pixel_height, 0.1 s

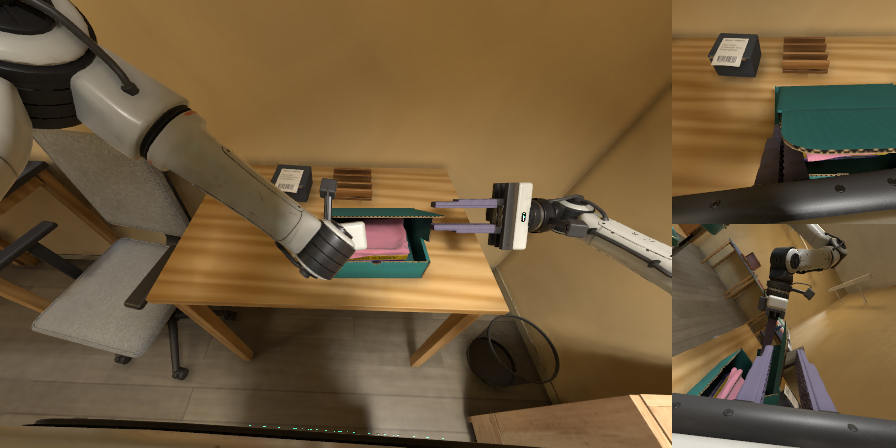R 204 348 327, -100 0 0, 0 -76 65, 33. L -14 436 359, 0 71 70, 99 -8 8, 2. Base. Head 3 49. Camera 574, 0 75 66, 100 0 0

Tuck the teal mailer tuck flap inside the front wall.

R437215226500500500498 L329231137499499500502 B500500500
